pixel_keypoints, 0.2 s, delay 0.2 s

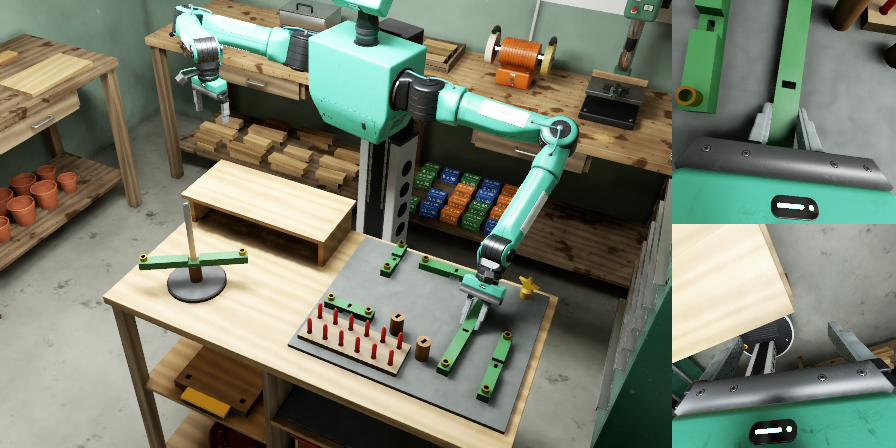R -386 -345 2027, -2 78 62, -77 -41 49, 110. L 362 266 1749, -33 94 11, -86 -34 39, 30. Base. Camera 1319, 2 -78 -62

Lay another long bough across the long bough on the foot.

R373281500391344500363324500 L649576493627633492641642494
